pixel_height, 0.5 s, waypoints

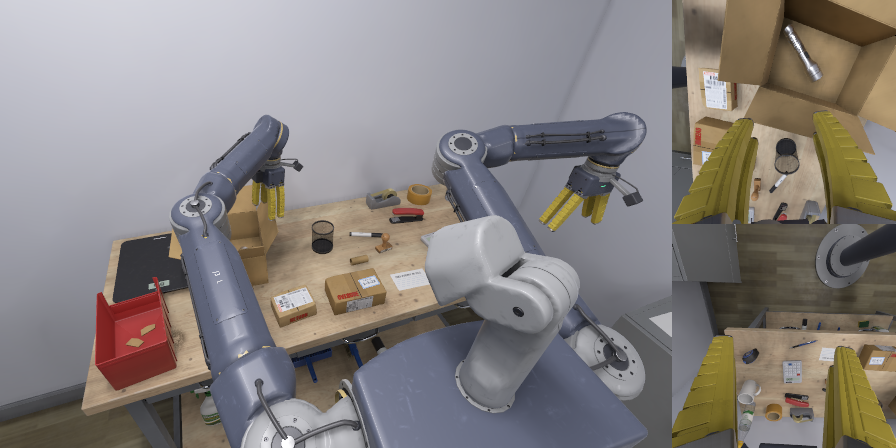R 624 514 713, 0 100 0, -96 0 -29, 110. L -181 616 871, -9 99 -4, -63 -3 78, 72. Camera 870, 3 61 80, 100 -5 0

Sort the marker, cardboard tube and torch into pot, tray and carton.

R567222357 L324209243503536489499
